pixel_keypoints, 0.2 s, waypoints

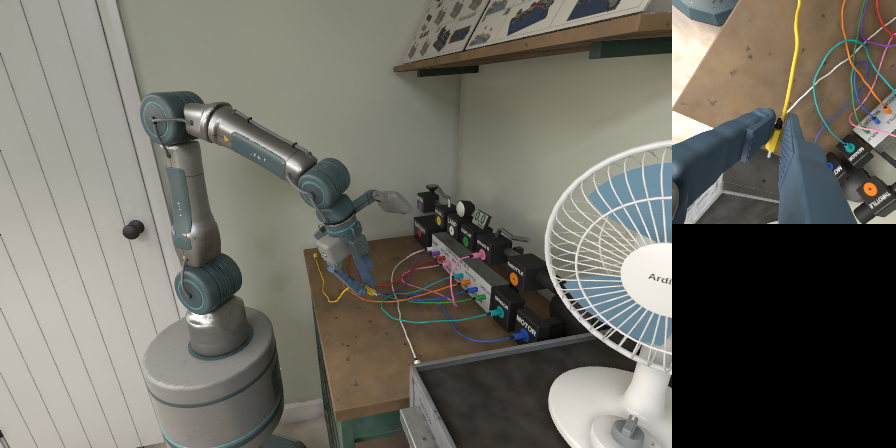R 68 132 776, 36 83 42, 77 -52 37, 11. Base. Camera 568, -7 -93 -35

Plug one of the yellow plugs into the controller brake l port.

R529501555541572556547562557
